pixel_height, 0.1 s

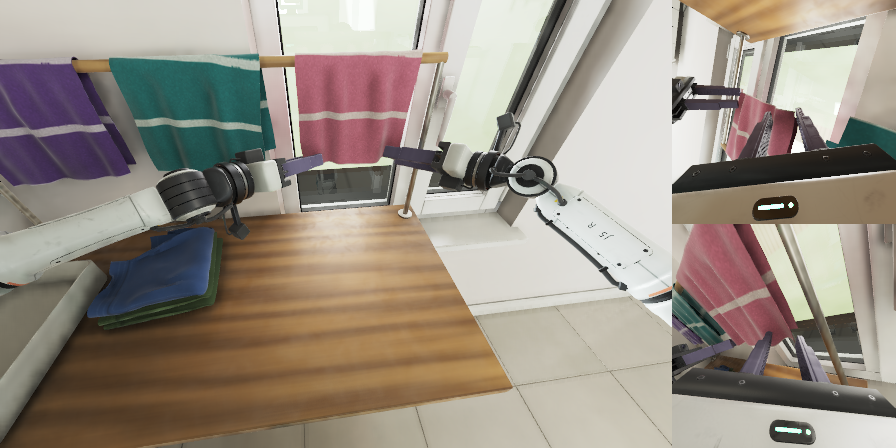R 134 269 528, -69 20 69, 65 59 48, 44. L -61 267 499, 59 21 78, -79 37 49, 44. Base. Head 0 42. Camera 466, 0 67 74, 100 0 0

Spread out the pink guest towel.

R393155197500500500500 L308160199500500500500 B500500500 E499500
